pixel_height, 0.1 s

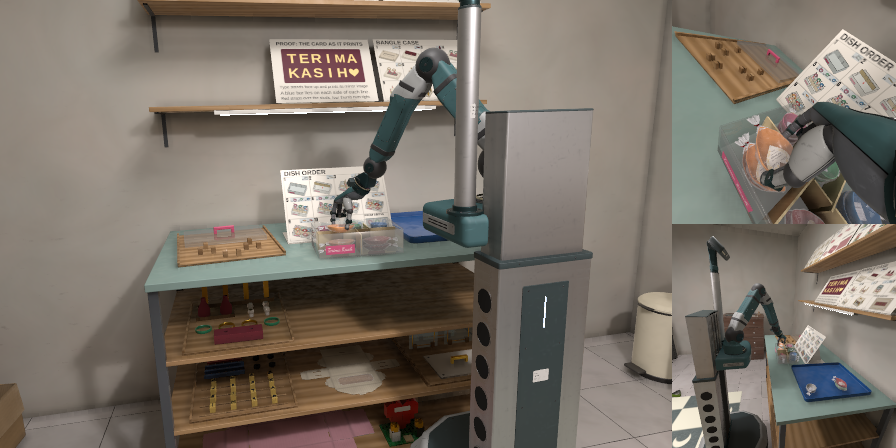R 4 361 1616, -18 97 -16, -61 1 79, 39, tips 15 9 125, 15 82 126, 6 43 70. Base. Camera 466, -1 22 98, 100 3 0

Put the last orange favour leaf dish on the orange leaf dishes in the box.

R339229086500501501496t500503500i500498500m500500500 B500500500
